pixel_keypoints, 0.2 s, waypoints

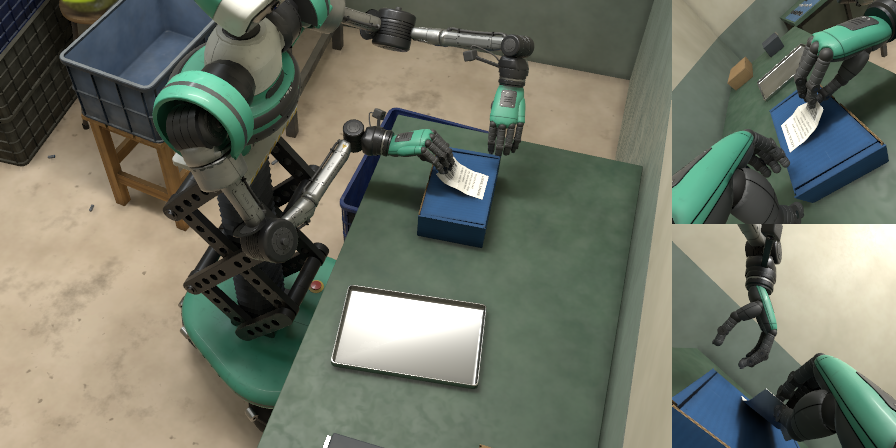R 253 -137 1981, 75 61 27, 60 -44 -67, 0, tips 15 42 123, 21 52 124, 2 51 124, -11 46 120, -28 51 109. L 370 -193 2022, 2 64 77, 22 -75 62, 45, tips 15 -17 124, 21 -76 126, 4 -76 125, -12 -77 121, -27 -79 109. Base. Camera 2409, -3 -64 -77

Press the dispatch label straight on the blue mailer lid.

R572359499t502525488i498480488m503488492r500500500l500500500 L657342486653386485650413487t500496500i500504500m500504500r500504500l500504500 B500500500
